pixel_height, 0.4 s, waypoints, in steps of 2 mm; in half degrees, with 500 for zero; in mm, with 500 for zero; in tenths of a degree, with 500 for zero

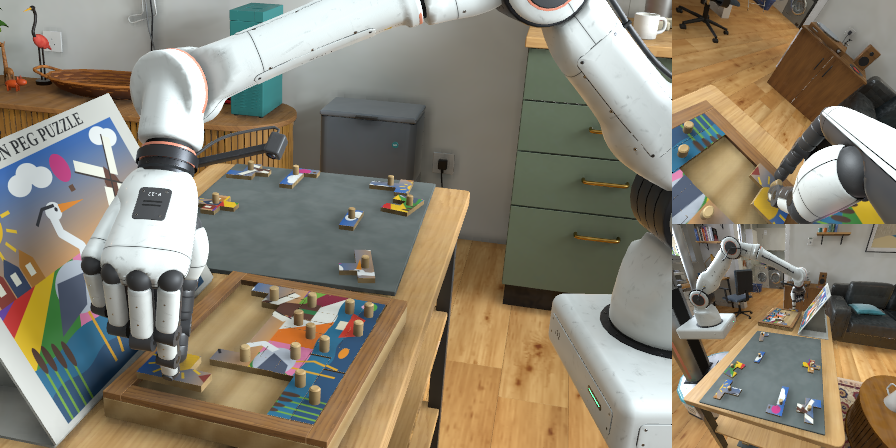R -159 468 793, 0 100 0, -11 0 -99, 0, tips 22 51 177, 23 80 179, 9 62 96, -14 59 85, -30 57 77. Base. Camera 1301, 1 37 93, 100 -3 0

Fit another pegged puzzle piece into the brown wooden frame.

R171357414499500500500t501505499i501495499m500500500r500500500l500500500 B500500500
